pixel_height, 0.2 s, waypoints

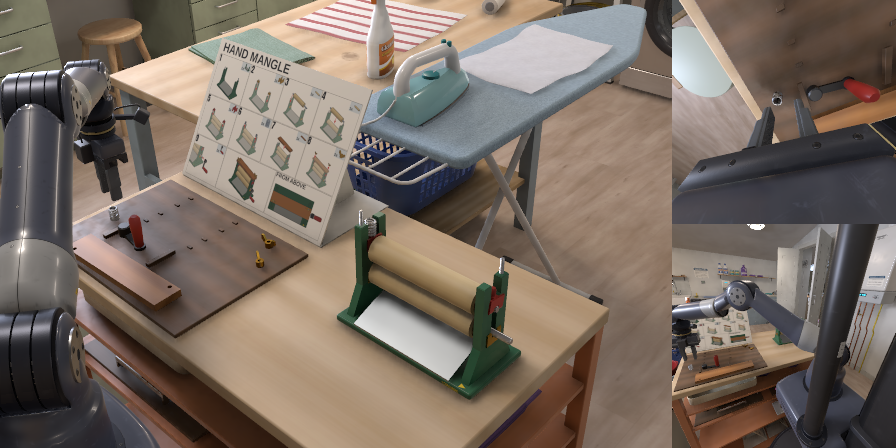R -462 780 1344, 0 100 0, 64 0 -77, 31. Base. Camera 860, -2 55 84, 100 4 0

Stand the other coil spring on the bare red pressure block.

R111200052500499500500 B500500500
